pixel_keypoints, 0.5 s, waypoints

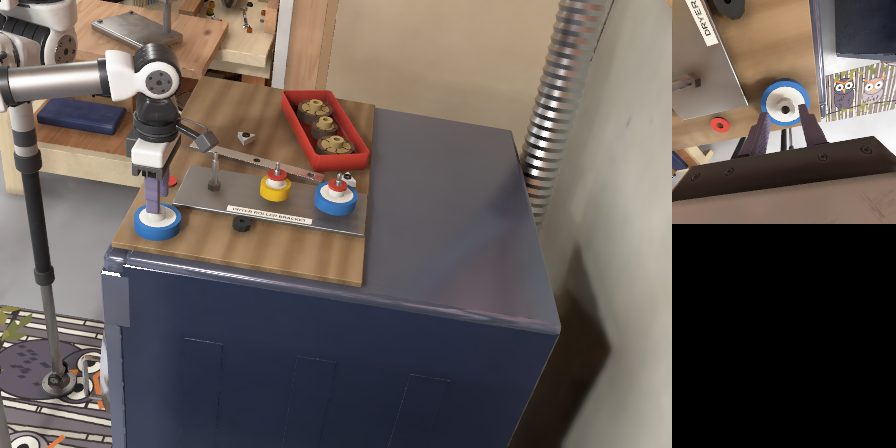R -291 -43 1178, -14 79 59, -9 58 -81, 40. Base. Camera 773, 15 -79 -59

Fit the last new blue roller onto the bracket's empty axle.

R322384511 B500500500
